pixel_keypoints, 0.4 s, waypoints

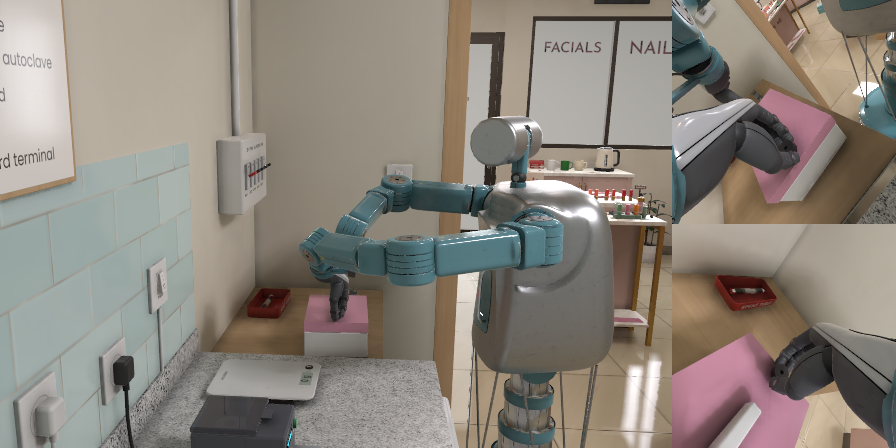R 4 188 1709, -1 98 19, -19 -19 96, 18, tips 15 30 123, 21 63 124, 4 64 124. L 3 224 1529, -1 98 20, -31 19 -93, 17, tips 16 -31 124, 22 -62 125, 4 -64 125. Base. Camera 1508, 1 -98 -20

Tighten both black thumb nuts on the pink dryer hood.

R501536501499600506502597497t502521492i499489497m500495499 L501563499496633507504631492t500479493i499513495m500509496 B500500500
